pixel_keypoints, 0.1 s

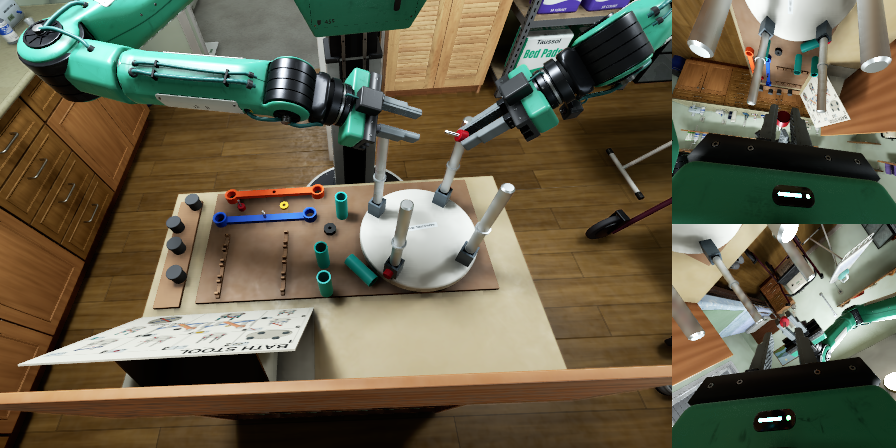R 128 -167 550, 94 15 32, 12 -99 11, 32. L 231 -152 570, -69 41 60, 1 83 -55, 18. Base. Camera 766, -5 -54 -84

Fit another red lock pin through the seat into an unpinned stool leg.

R480327545541382546546341546 L723333541652399557650388539 B500500500
